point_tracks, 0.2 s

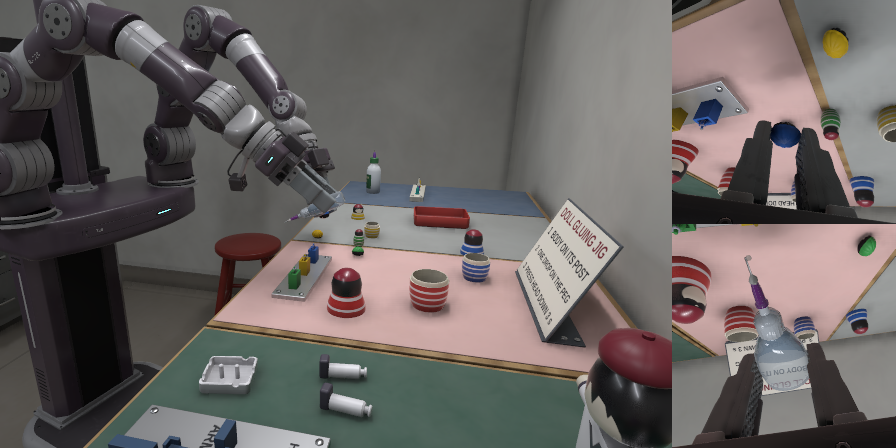R -15 -42 734, 75 64 13, 9 -30 95, 38. L -25 -31 906, 34 94 -8, 70 -20 68, 23. Base. Camera 324, 1 -95 -30
0: (269.7, 149.6, 0.718)
1: (323.7, 202.3, 0.707)
2: (327.7, 193.5, 0.762)
10: (303.4, 153.4, 0.915)
11: (330.4, 206.0, 0.921)
12: (315.2, 209.6, 0.891)
base: (0.000, 0.000, 0.000)

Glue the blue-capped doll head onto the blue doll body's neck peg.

0: (256.7, 145.6, 0.690)
1: (303.7, 208.2, 0.677)
2: (311.7, 199.0, 0.731)
10: (300.2, 154.5, 0.873)
11: (325.9, 210.6, 0.884)
12: (311.6, 214.4, 0.857)
